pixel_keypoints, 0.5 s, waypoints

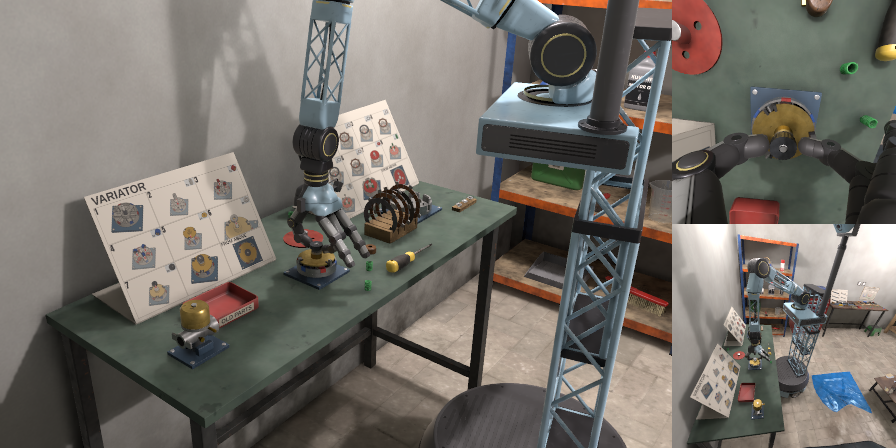R -47 60 1692, 0 91 42, 79 26 -55, 34, tips 0 -30 158, 30 125 157, 0 28 161, -30 125 157. Camera 832, 0 -91 -42

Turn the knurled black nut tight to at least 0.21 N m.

R480468500471533493490536507t500500500i500500500m500500500r500499501
